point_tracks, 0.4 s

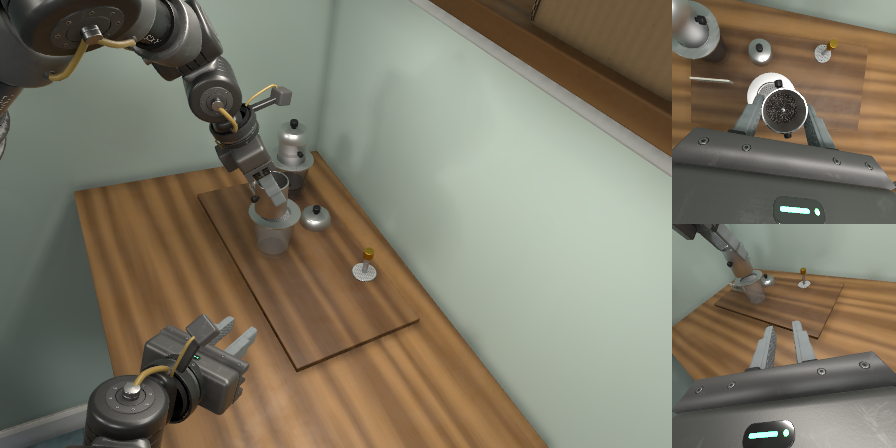R -130 142 690, 34 -25 91, 90 36 -24, 24. L -106 -63 874, 30 59 75, 37 65 -66, 54. Camera 710, 13 -75 -65
0: (180.6, 378.4, 0.582)
1: (221.8, 324.4, 0.696)
2: (250.7, 338.3, 0.685)
10: (239.2, 133.3, 0.784)
11: (277.6, 199.0, 0.850)
12: (264.6, 172.1, 0.899)

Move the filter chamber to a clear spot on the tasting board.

0: (180.7, 378.6, 0.581)
1: (221.8, 324.6, 0.696)
2: (250.7, 338.4, 0.685)
10: (256.5, 182.6, 0.750)
11: (289.2, 253.3, 0.803)
12: (289.2, 225.8, 0.851)
